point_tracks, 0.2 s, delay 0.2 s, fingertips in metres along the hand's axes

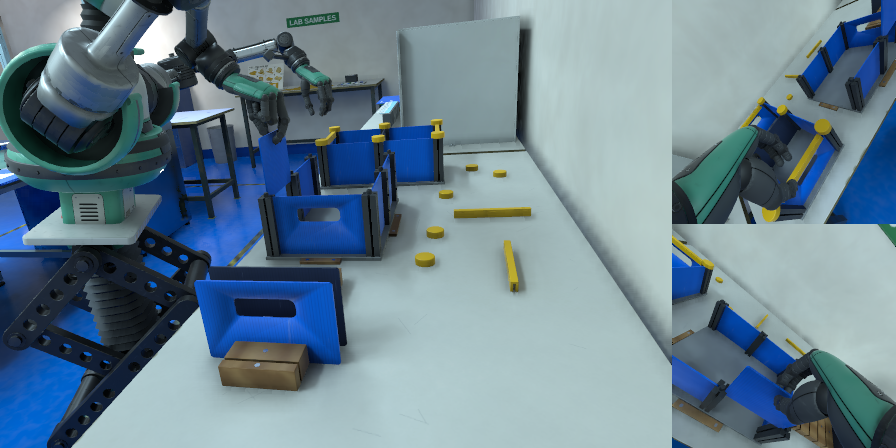R -126 -175 943, 20 93 31, 96 -12 -26, 0, tips 15 39 124, 24 53 125, 6 53 125, -10 43 56, -22 42 51. L -55 -338 1403, 10 93 35, -80 -13 58, 26, tips 15 -26 124, 23 -67 126, 6 -67 125, -10 -40 66, -21 -39 59. Base. Camera 1184, -10 -93 -35
0: (257.7, 74.8, 0.905)
1: (267.9, 136.9, 0.945)
2: (277.1, 135.3, 0.940)
3 thumb: (0.015, 0.039, 0.124)
4 index: (0.024, 0.053, 0.125)
5 middle: (0.006, 0.053, 0.125)
6 ring: (-0.010, 0.043, 0.056)
7 little: (-0.022, 0.042, 0.051)
10: (311.8, 67.9, 1.361)
11: (310.6, 110.0, 1.416)
12: (322.5, 109.8, 1.390)
13 thumb: (0.015, -0.026, 0.124)
14 index: (0.023, -0.067, 0.126)
15 middle: (0.006, -0.067, 0.125)
16 ring: (-0.010, -0.040, 0.066)
17 little: (-0.021, -0.039, 0.059)
base: (0.000, 0.000, 0.000)

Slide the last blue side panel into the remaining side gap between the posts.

0: (260.5, 93.3, 0.915)
1: (270.7, 153.9, 0.956)
2: (279.8, 152.4, 0.951)
3 thumb: (0.016, 0.046, 0.121)
4 index: (0.023, 0.050, 0.124)
5 middle: (0.006, 0.049, 0.123)
7 little: (-0.021, 0.041, 0.052)
10: (311.7, 67.8, 1.361)
11: (310.5, 109.9, 1.416)
12: (322.5, 109.8, 1.389)
13 thumb: (0.015, -0.027, 0.124)
16 ring: (-0.010, -0.040, 0.067)
17 little: (-0.021, -0.038, 0.060)
